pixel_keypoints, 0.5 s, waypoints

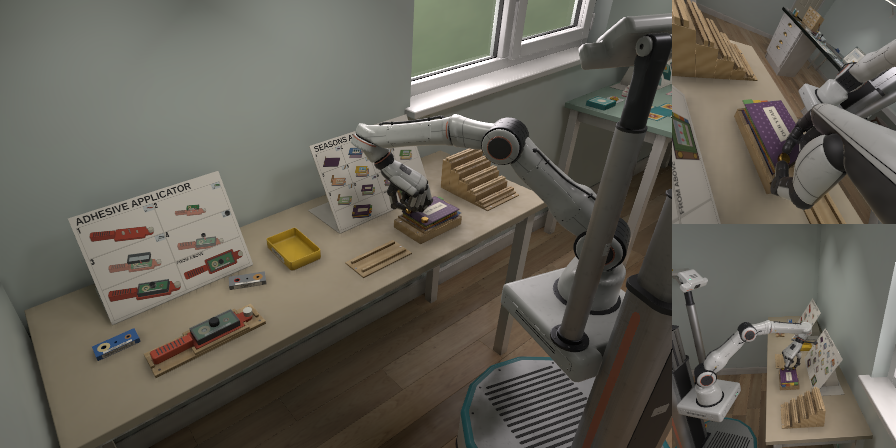R 241 -38 1633, 4 83 55, 95 14 -29, 6, tips 24 47 154, 25 84 156, 9 64 89, -14 60 80, -31 59 72. Base. Camera 924, -4 -84 -54

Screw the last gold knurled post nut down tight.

R573433500570479501573483498t500502500i500499500m500500500r500500500l501500500 B500500500
